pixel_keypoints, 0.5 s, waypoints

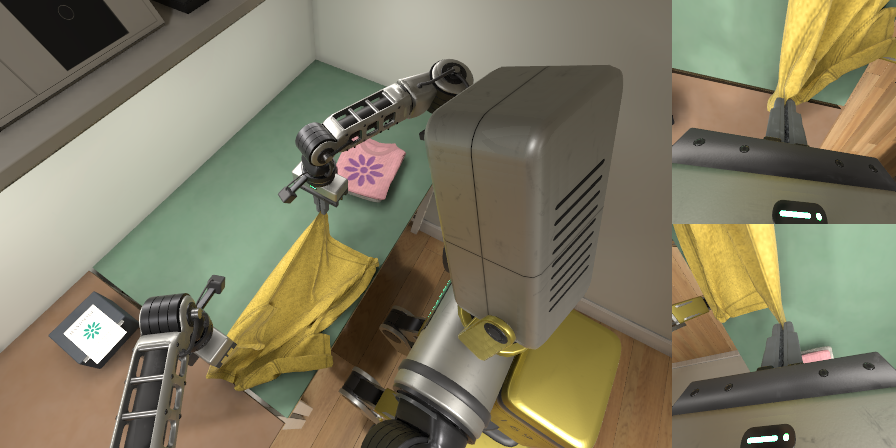R -31 -38 797, 2 51 86, -84 -46 29, 2. L -227 240 659, 4 52 85, 85 43 -30, 2. Base. Camera 1595, -2 -51 -86

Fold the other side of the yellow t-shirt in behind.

R499410417503466429497462427 L368667407397695421385682425 B500500500
